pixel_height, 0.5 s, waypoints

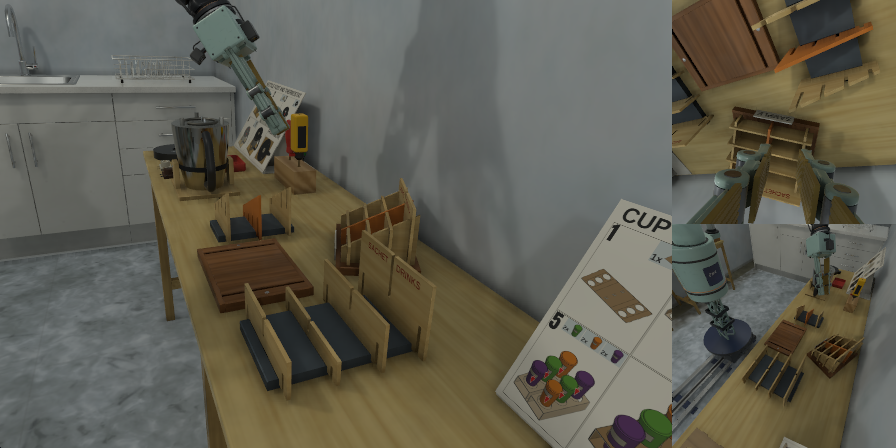R -122 179 1015, 54 82 -20, 8 18 98, 30. Base. Camera 440, 2 38 93, 100 -4 0

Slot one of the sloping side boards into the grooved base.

R278148194524578503500 B500500500
